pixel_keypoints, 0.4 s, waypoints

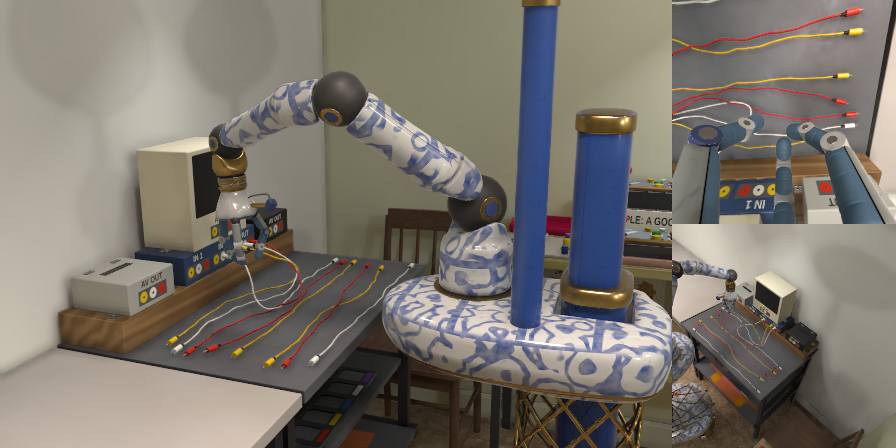R -201 71 1531, 11 97 22, -84 21 -50, 22, tips 0 -34 147, 10 6 147, -10 6 146. Base. Camera 608, -2 -97 -25

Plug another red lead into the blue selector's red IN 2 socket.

R392471485407549486393556487t500500499i500500500m500500500 B500500500
